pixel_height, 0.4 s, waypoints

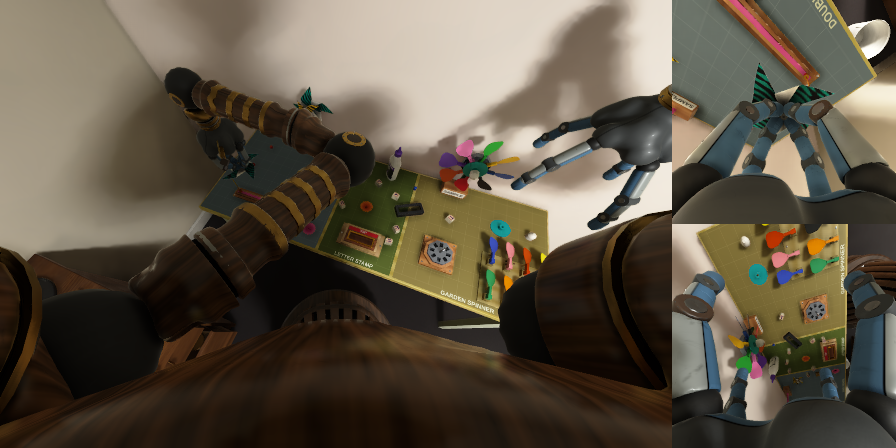R 509 404 304, -1 100 0, -99 -1 -12, 195, tips 0 -110 179, 110 0 179, 0 110 179, -110 0 179. L -342 611 530, 1 100 9, -40 9 -91, 7, tips 0 12 179, 13 -1 179, 0 -14 179, -13 -1 180. Camera 762, 0 90 43, 100 0 0

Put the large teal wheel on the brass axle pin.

R566178359i500500500m500500500r500500500 L228172135501455500493t500490494i484501491m500514491r517500490
